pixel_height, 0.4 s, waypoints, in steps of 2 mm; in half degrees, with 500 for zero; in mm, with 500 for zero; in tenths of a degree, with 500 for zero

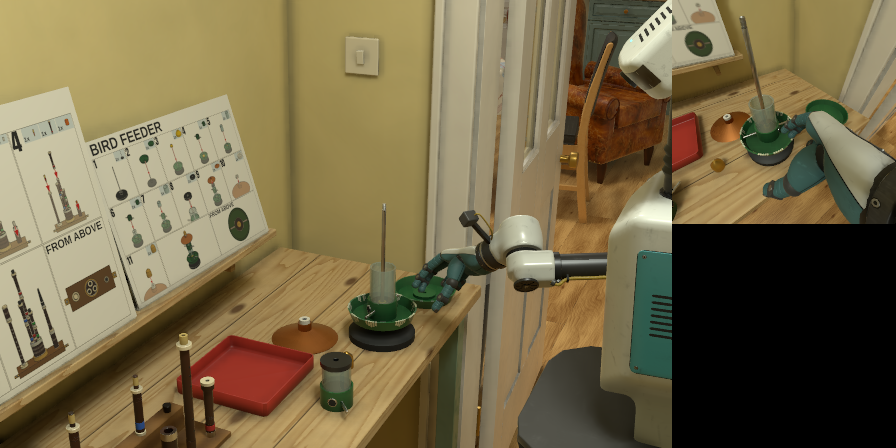R 178 739 1526, -60 79 -15, -24 0 97, 81, tips 15 -1 125, 24 94 126, 6 95 126, -10 40 66, -22 39 59. Base. Camera 1623, 0 36 93, 100 0 0

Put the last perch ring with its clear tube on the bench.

R412272449500500500501t500500500i500500500m500501500r500500500l500500500 B500501500
